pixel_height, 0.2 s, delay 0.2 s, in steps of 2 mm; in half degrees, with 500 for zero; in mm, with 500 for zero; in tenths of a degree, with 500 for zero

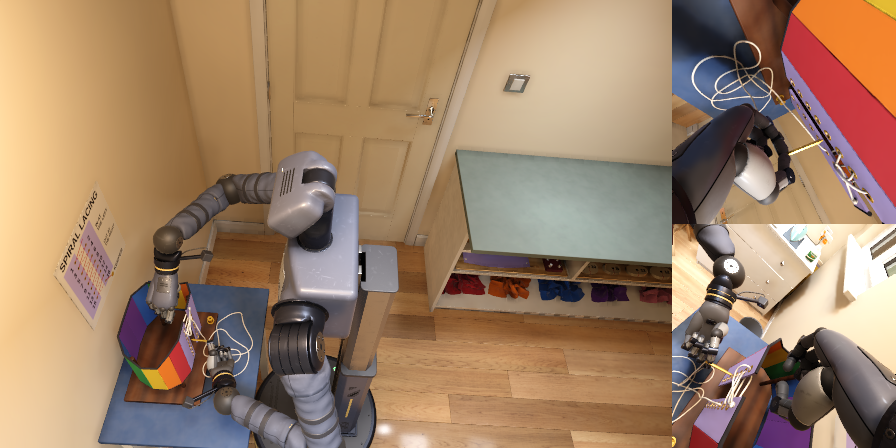R -358 1249 643, -7 100 4, -4 3 -100, 6, tips 17 32 106, 18 62 108, 7 44 74, -9 40 66, -22 39 59. L -279 1407 634, -32 -26 91, 9 -97 -25, 0, tips 17 -37 107, 19 -52 108, 7 -44 67, -10 -41 60, -21 -40 54. Base. Camera 1600, 6 79 61, 100 -7 0

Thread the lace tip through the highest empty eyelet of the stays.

R171317159501501484500t500500500i501500500m500500499r500500500l500500500 L208339096500501499500t501497498i501504498m500501500r500500500l500500500 B500500500
